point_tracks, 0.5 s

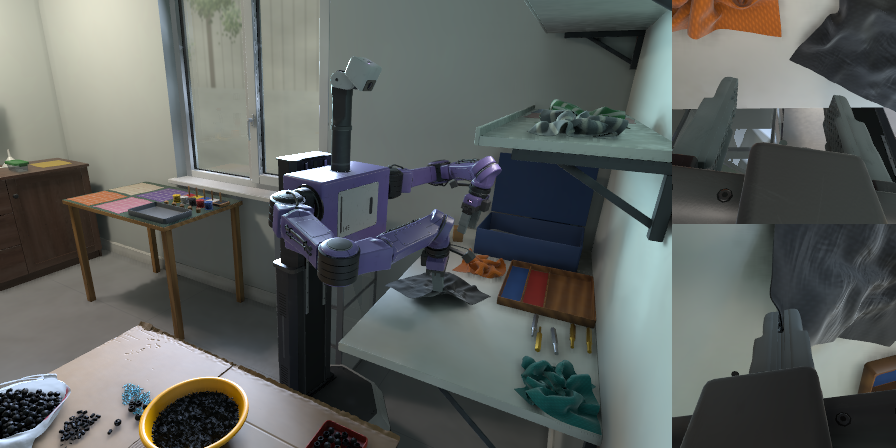R 301 183 1205, 13 85 51, 37 -52 77, 2. L 455 10 1417, -15 89 44, -68 23 -70, 66. Base. Camera 651, 2 -94 -33
0: (436.9, 252.0, 1.143)
1: (436.4, 287.3, 1.196)
2: (437.8, 282.5, 1.213)
10: (476.6, 194.2, 1.365)
11: (460.2, 228.8, 1.387)
12: (471.6, 223.0, 1.447)
base: (0.000, 0.000, 0.000)

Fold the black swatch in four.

0: (441.1, 265.9, 1.055)
1: (438.8, 303.3, 1.109)
2: (441.0, 297.2, 1.128)
10: (467.9, 198.5, 1.310)
11: (451.2, 235.0, 1.327)
12: (461.9, 227.8, 1.397)
